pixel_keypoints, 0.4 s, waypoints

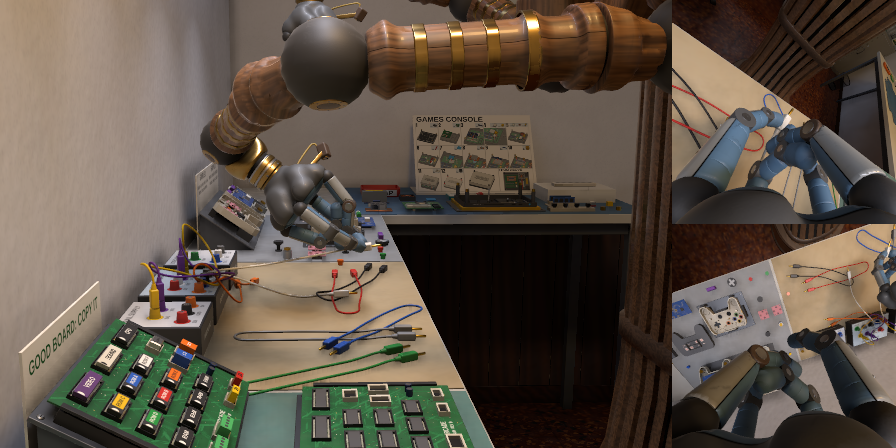R -42 -286 1647, 7 100 6, -87 9 -48, 0, tips 0 20 150, 20 0 179, 0 -23 108, -19 0 179. L 37 32 1303, 79 61 0, 59 -77 -22, 0, tips 0 -20 148, 14 0 177, 0 25 107, -11 0 176. Base. Camera 383, 0 -98 -18

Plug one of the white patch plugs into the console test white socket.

R475213500t500506491i500500500m500498505r500500500 L483451491546502497539517496t500494493i480500487m500501506r518500488 B500500500
